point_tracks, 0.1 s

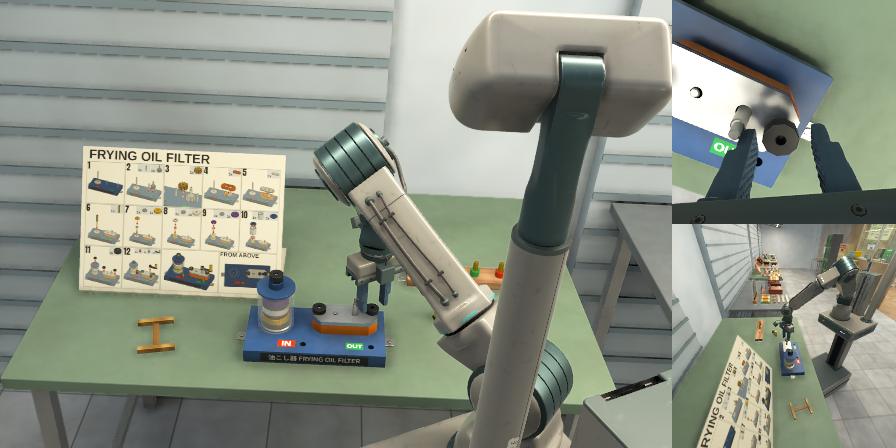R 76 159 1551, -3 84 54, 87 -24 43, 40. Base. Camera 1060, 4 -84 -54
0: (375.6, 252.7, 1.487)
1: (359.5, 305.2, 1.538)
2: (384.4, 296.8, 1.564)
base: (0.000, 0.000, 0.000)

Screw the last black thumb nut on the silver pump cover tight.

0: (376.5, 241.6, 1.471)
1: (361.1, 295.9, 1.521)
2: (384.3, 285.8, 1.551)
